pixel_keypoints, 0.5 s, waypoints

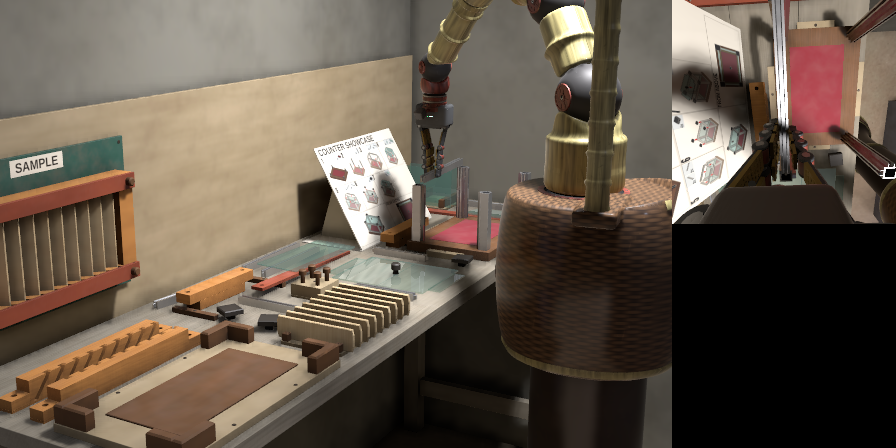R 264 -147 2604, 1 96 28, 86 13 -50, 13. Base. Camera 1556, -1 -97 -25

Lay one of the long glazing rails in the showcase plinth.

R597358501592423499598424501
